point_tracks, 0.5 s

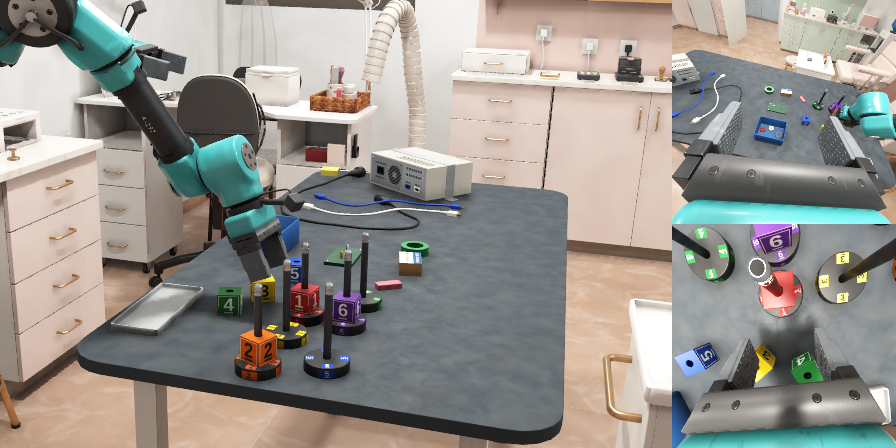R -116 72 1409, 34 93 13, -33 25 -91, 70. L -338 -322 1675, 96 28 -6, -15 30 -94, 94. Camera 563, 3 -96 -29
0: (242.9, 200.1, 1.393)
1: (278.0, 257.4, 1.450)
2: (256.7, 273.0, 1.368)
10: (115.1, 50.7, 1.682)
11: (160.6, 69.4, 1.621)
12: (179.2, 62.9, 1.729)

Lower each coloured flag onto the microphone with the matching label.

0: (190.6, 192.0, 1.377)
1: (227.0, 246.0, 1.448)
2: (217.9, 262.2, 1.362)
10: (115.0, 50.7, 1.682)
11: (160.5, 69.4, 1.621)
12: (179.1, 62.9, 1.729)
